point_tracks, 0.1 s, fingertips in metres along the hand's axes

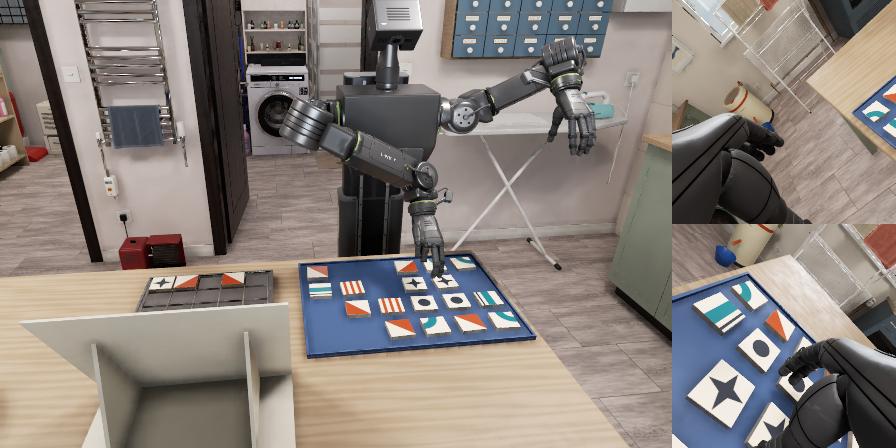R 219 94 1074, -1 90 44, 16 43 -89, 67, tips 13 -1 105, 20 79 106, 6 79 105, -8 34 56, -18 33 50. L 505 -178 1031, 0 90 44, -13 -43 89, 81, tips 13 10 103, 18 -89 104, 3 -90 105, -11 -90 102, -24 -88 86. Base. Camera 1475, 0 -90 -44
0: (434.8, 216.8, 1.021)
1: (422.9, 254.3, 1.112)
2: (435.9, 273.6, 1.035)
3 thumb: (0.013, -0.001, 0.105)
4 index: (0.020, 0.079, 0.106)
5 middle: (0.006, 0.079, 0.105)
6 ring: (-0.008, 0.034, 0.056)
7 little: (-0.018, 0.033, 0.050)
10: (574.1, 87.9, 0.978)
11: (549.6, 137.2, 1.076)
12: (575.1, 149.8, 0.986)
13 thumb: (0.013, 0.010, 0.103)
14 index: (0.018, -0.089, 0.104)
15 middle: (0.003, -0.090, 0.105)
16 ring: (-0.011, -0.090, 0.102)
17 little: (-0.024, -0.088, 0.086)
base: (0.000, 0.000, 0.000)

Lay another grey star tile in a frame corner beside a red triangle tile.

0: (450.5, 225.8, 1.032)
1: (438.0, 262.2, 1.123)
2: (452.1, 281.8, 1.046)
7 little: (-0.018, 0.033, 0.049)
10: (573.9, 87.9, 0.978)
11: (549.4, 137.2, 1.075)
12: (574.9, 149.9, 0.986)
